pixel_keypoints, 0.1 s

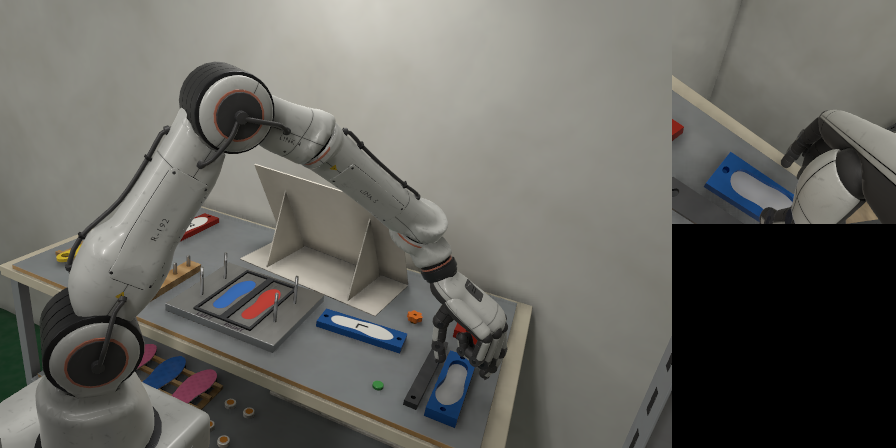R 245 265 989, -12 91 40, 91 26 -33, 41, tips 22 23 176, 22 109 178, 9 62 106, -14 57 94, -30 56 85. Base. Camera 683, 11 -91 -39

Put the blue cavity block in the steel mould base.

R639629499t500500500i500500500m500500501r499500500l500499500 B500500500
